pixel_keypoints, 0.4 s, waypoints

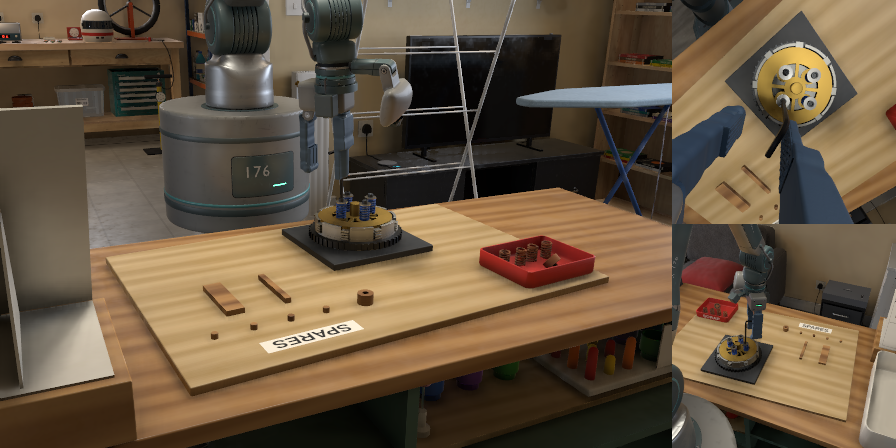R 4 -91 1125, 3 93 38, 89 14 -43, 45. Base. Camera 431, 1 -95 -32

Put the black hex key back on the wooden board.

R498312498485415499517422496 B500500500
